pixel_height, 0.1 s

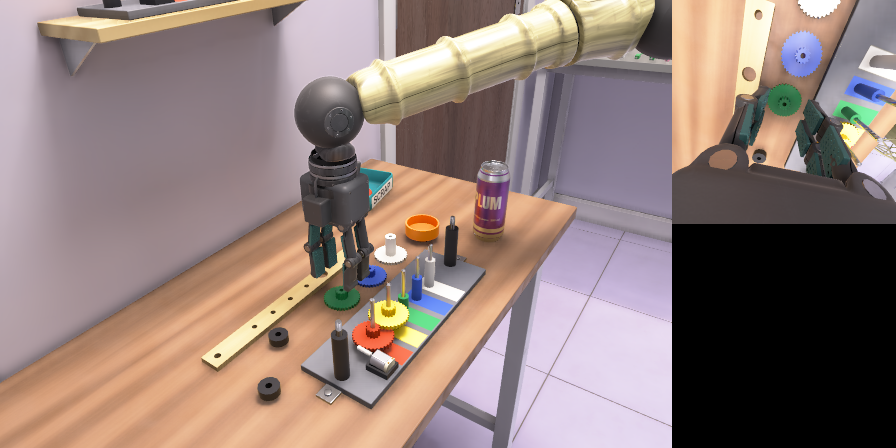R -20 427 615, 0 100 0, 79 0 -61, 47. Camera 488, -3 50 87, 100 6 0

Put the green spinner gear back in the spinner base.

R339268056500500500500
